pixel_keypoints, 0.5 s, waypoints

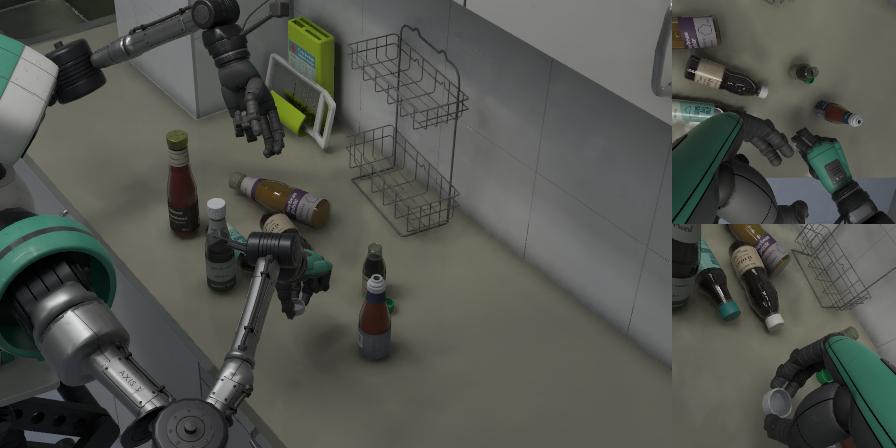R -65 128 1802, -1 79 61, 38 -57 73, 22, tips 15 28 124, 24 65 125, 6 65 126, -9 40 58, -21 40 53. L -113 -135 1778, 16 83 -54, -34 -47 -82, 44, tips 15 -17 124, 24 -76 125, 6 -76 125, -10 -40 67, -21 -39 60. Camera 1287, 1 -79 -61

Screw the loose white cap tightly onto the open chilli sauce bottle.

R470472455453554470461537462t501514496i499494498m500493497r499502498l500501498 L411322503420369494434412493t500500500i500500500m500500500r500500500l500500500
